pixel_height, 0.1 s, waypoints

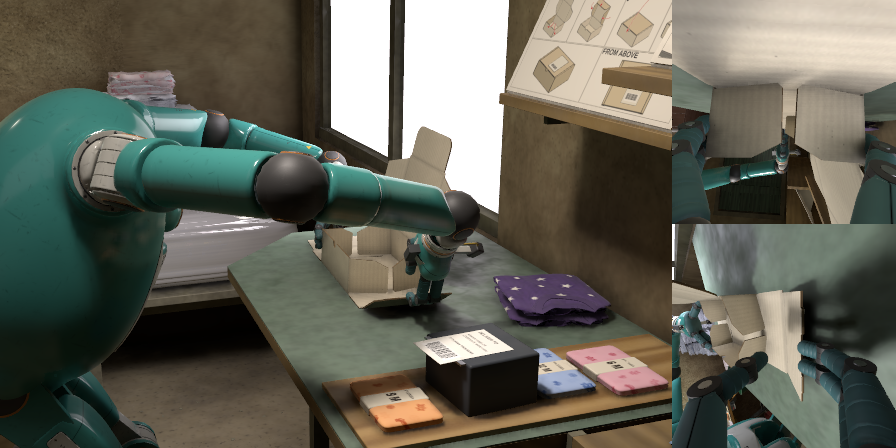R 134 507 1413, -19 70 69, 18 71 -68, 32, tips 0 -26 145, 12 23 146, -12 23 146. L 43 521 1727, 23 45 -86, 97 0 26, 126, tips 0 87 137, 12 -80 142, -12 -83 140. Base. Camera 571, 0 27 96, 100 0 0

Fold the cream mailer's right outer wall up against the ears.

R411270080495500499495i500497499m500495499 L357238048500500500500t500492504i500513505m500502501 B500499500
